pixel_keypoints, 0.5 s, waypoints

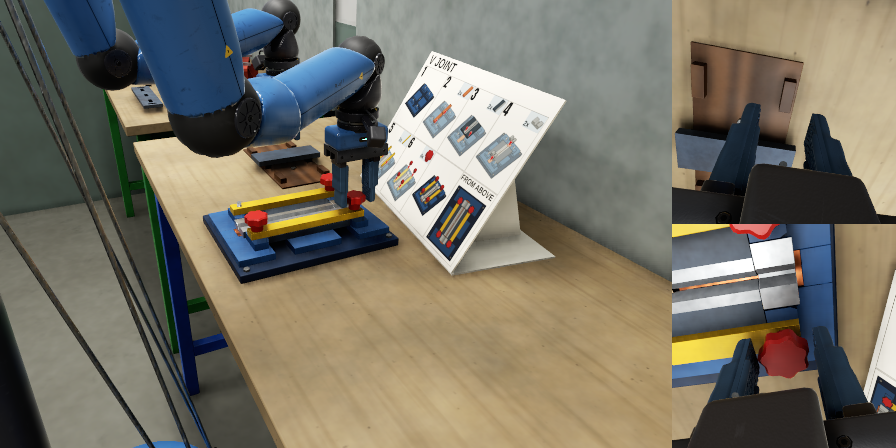R 32 -49 925, -1 89 45, 88 -20 42, 44. L -106 -184 1112, -1 89 45, -90 20 -40, 37. Base. Camera 1303, 1 -89 -45

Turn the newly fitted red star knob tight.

R519356499517460503517452497 L446277500 B500501500
